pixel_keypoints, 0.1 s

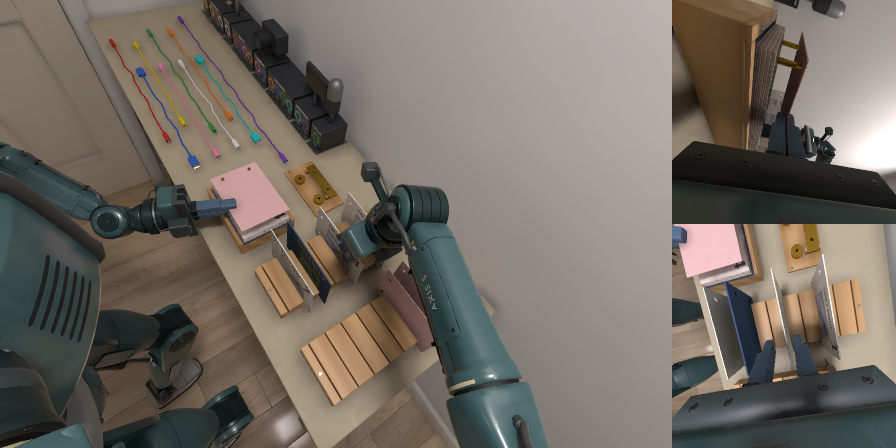R 31 33 605, -33 24 91, 81 -42 41, 26. L -212 -37 675, 96 -16 23, 11 -54 -83, 0. Base. Camera 665, 14 -51 -85

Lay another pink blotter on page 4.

R547505499507535501527519500 L330484500393468504395474496
